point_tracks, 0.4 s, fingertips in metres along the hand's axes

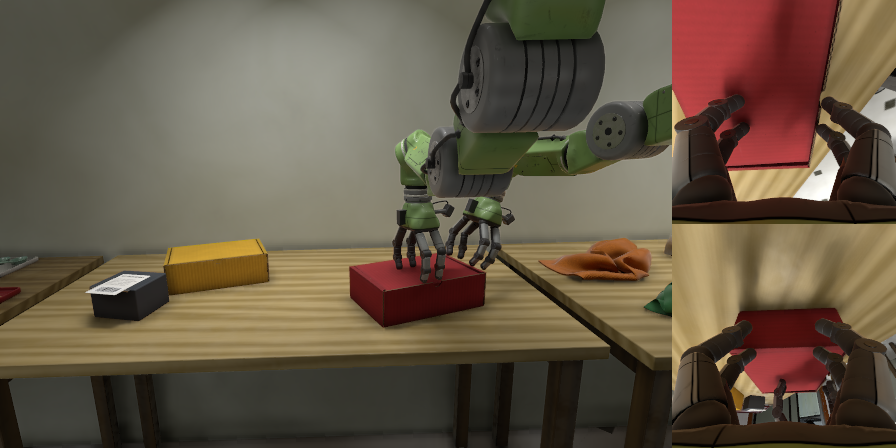R 320 80 1003, -34 94 7, 35 20 -91, 70, tips 19 -43 146, 18 43 147, -18 44 147, -18 -43 147. L 181 98 904, 4 98 18, 35 15 -92, 85, tips 18 49 147, 18 -52 146, -18 -51 147, -18 50 147. Base. Camera 402, -3 -97 -23
0: (483.9, 209.7, 0.994)
1: (454.7, 251.1, 1.044)
2: (478.4, 261.1, 0.962)
3 thumb: (0.019, -0.043, 0.146)
4 index: (0.018, 0.043, 0.147)
5 middle: (-0.018, 0.044, 0.147)
6 ring: (-0.018, -0.043, 0.147)
10: (417.0, 213.8, 0.883)
11: (430.8, 273.9, 0.855)
12: (405.1, 261.9, 0.952)
13 thumb: (0.018, 0.049, 0.147)
14 index: (0.018, -0.052, 0.146)
15 middle: (-0.018, -0.051, 0.147)
16 ring: (-0.018, 0.050, 0.147)
base: (0.000, 0.000, 0.000)

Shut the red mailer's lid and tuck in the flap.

0: (483.4, 214.3, 0.992)
1: (454.5, 255.4, 1.044)
2: (478.1, 266.1, 0.962)
4 index: (0.018, 0.043, 0.146)
5 middle: (-0.018, 0.039, 0.148)
6 ring: (-0.018, -0.044, 0.147)
10: (416.1, 216.5, 0.885)
11: (431.9, 276.5, 0.851)
12: (404.8, 265.2, 0.954)
13 thumb: (0.018, 0.053, 0.147)
14 index: (0.018, -0.054, 0.146)
15 middle: (-0.018, -0.054, 0.147)
16 ring: (-0.018, 0.053, 0.147)
